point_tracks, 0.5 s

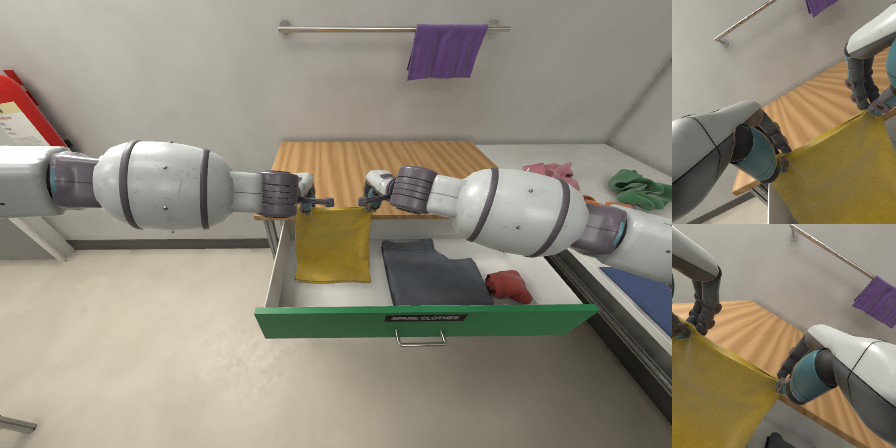R 103 -57 726, -10 50 86, -9 -87 49, 0, tips 24 52 152, 28 72 155, 5 67 154. L -80 -47 715, 7 50 86, 2 86 -50, 1, tips 17 -50 151, 30 -70 154, 6 -73 155. Base. Head 0 42. Camera 672, 0 -74 -67
0: (379.3, 178.0, 0.622)
1: (369.5, 207.0, 0.721)
2: (368.5, 201.5, 0.731)
3: (0.024, 0.052, 0.152)
4: (0.028, 0.072, 0.155)
5: (0.005, 0.067, 0.154)
10: (300.3, 180.8, 0.612)
11: (307.9, 210.1, 0.710)
12: (308.1, 204.3, 0.720)
13: (0.017, -0.050, 0.151)
14: (0.030, -0.070, 0.154)
15: (0.006, -0.073, 0.155)
base: (0.000, 0.000, 0.000)
head: (0.001, 0.731)

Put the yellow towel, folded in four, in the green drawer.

0: (379.4, 183.0, 0.628)
1: (369.5, 210.2, 0.729)
2: (368.5, 204.6, 0.738)
3: (0.026, 0.079, 0.140)
4: (0.029, 0.049, 0.145)
5: (0.006, 0.059, 0.150)
10: (300.3, 185.1, 0.620)
11: (308.0, 212.3, 0.721)
12: (308.2, 206.7, 0.730)
13: (0.025, -0.078, 0.139)
14: (0.029, -0.052, 0.146)
15: (0.006, -0.061, 0.150)
head: (0.001, 0.729)
